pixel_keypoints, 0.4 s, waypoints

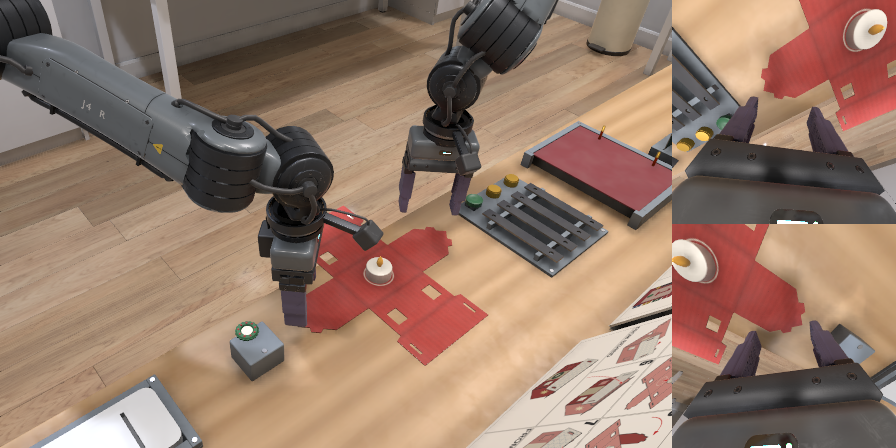R -47 93 761, -1 74 67, -11 66 -74, 70. L 145 -33 893, -8 77 64, -100 -6 -5, 70. Base. Camera 1411, 4 -75 -66

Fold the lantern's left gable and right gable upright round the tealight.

R460520516464577515456654518 L607399514564488519620496513 B500500500
